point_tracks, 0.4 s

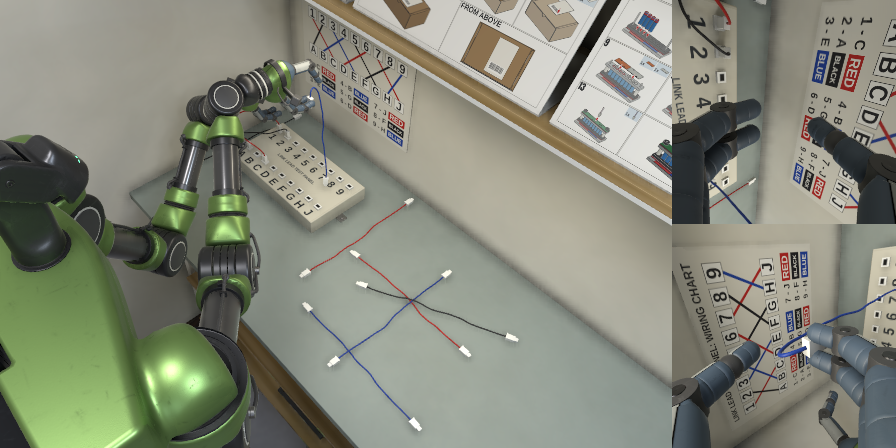R -55 -301 1366, 62 -1 78, -45 82 37, 38, tips 0 -28 145, 12 27 147, -12 27 147. L -149 -319 1589, 54 2 84, 47 -84 -28, 37, tips 0 28 146, 12 -27 147, -12 -27 147. Base. Camera 1218, 0 -65 -76
0: (273.2, 79.8, 1.272)
1: (316.3, 77.6, 1.355)
2: (305.1, 100.6, 1.376)
3: (0.000, -0.028, 0.145)
4: (0.012, 0.027, 0.147)
5: (-0.012, 0.027, 0.147)
10: (247.5, 91.5, 1.488)
11: (282.9, 91.0, 1.581)
12: (273.1, 110.6, 1.597)
13: (0.000, 0.028, 0.146)
14: (0.012, -0.027, 0.147)
15: (-0.012, -0.027, 0.147)
base: (0.000, 0.000, 0.000)

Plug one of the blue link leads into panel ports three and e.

0: (241.0, 89.6, 1.217)
1: (288.5, 85.6, 1.299)
2: (277.5, 109.3, 1.322)
3: (0.000, -0.028, 0.146)
4: (0.012, 0.027, 0.146)
10: (225.0, 105.4, 1.452)
11: (272.2, 102.4, 1.532)
12: (242.4, 136.0, 1.571)
13: (0.000, 0.063, 0.146)
14: (0.012, -0.062, 0.147)
15: (-0.012, -0.062, 0.147)
